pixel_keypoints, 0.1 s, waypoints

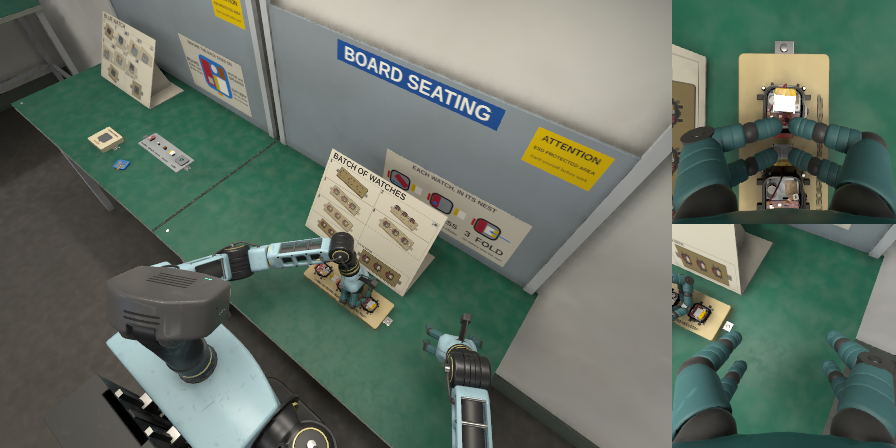R 280 288 915, 14 4 99, 97 21 -14, 87, tips 19 -52 131, 19 52 131, -19 52 131, -19 -52 131. L 82 231 1134, 30 75 59, -64 61 -46, 4, tips 19 11 107, 19 -9 106, -19 -14 109, -19 12 109. Base. Camera 1891, 0 -59 -81

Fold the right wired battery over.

R621694500591663500631679501t500500500i500500500m500500500r500501500 L511568507522615495529604499t500501502i500496503m500502500r500501500 B500499500
